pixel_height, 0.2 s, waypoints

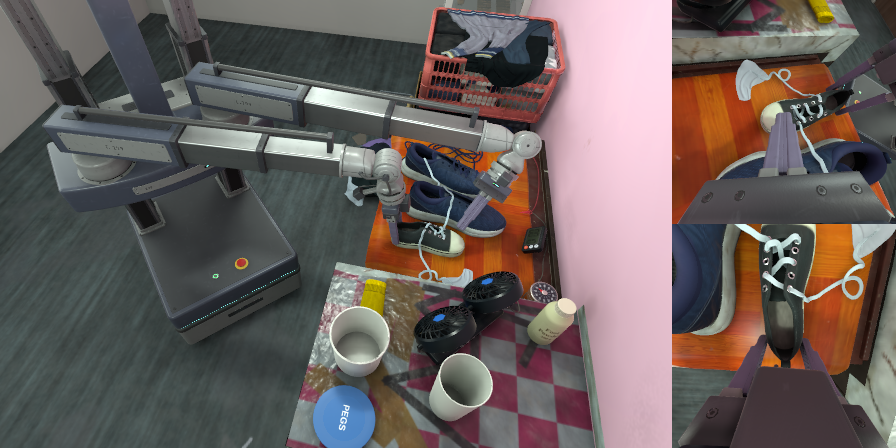R 159 880 643, 20 98 -6, -25 0 -97, 48. L 318 826 625, -51 75 -42, -84 -32 44, 0. Camera 912, -1 80 61, 100 1 0

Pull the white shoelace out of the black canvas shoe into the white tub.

R396231032500500500491 L454223085501492499512
